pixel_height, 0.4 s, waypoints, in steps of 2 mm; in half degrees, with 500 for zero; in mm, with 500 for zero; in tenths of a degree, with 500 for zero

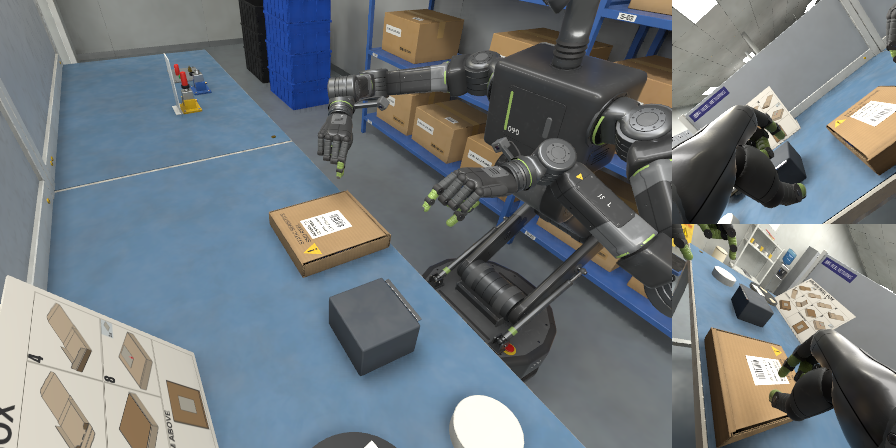R 19 471 788, -6 91 -42, -11 -43 -90, 9, tips 15 29 124, 15 63 125, 6 44 75, -10 40 66, -21 39 59. L 210 440 588, -59 79 -18, 75 61 23, 43, tips 15 -7 125, 16 -87 126, 6 -43 74, -10 -40 66, -21 -39 60. Base. Camera 1386, 1 62 78, 100 -2 0

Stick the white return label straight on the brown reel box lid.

R337143471494527501508t500495500i500505500m500500500r500500500l500500500 L439213473500500500504t500503500i500498500m500500501r500500499l500500500 B500500500
